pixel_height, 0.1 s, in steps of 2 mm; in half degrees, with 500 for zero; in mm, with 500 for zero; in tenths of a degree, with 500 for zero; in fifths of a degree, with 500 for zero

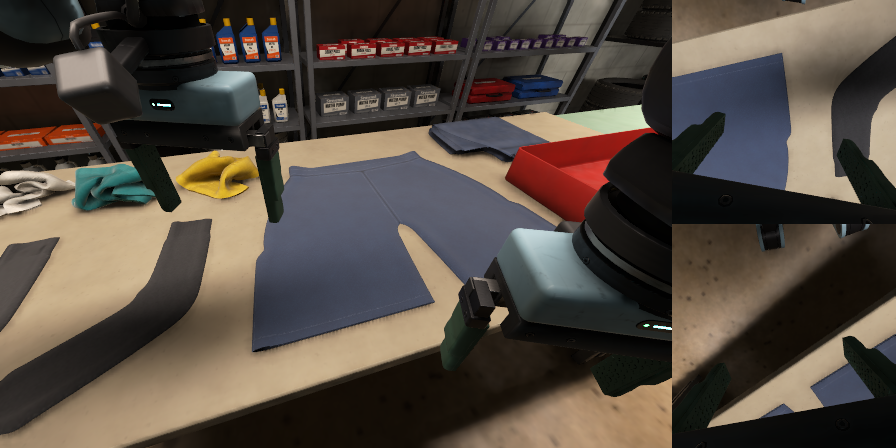R 155 223 85, 0 100 0, -99 0 15, 110. L -123 166 225, 0 100 0, -99 0 15, 110. Base. Head 9 41. Camera 1190, 0 66 76, 100 0 0

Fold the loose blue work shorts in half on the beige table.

R528363483 L220202512 B529465496
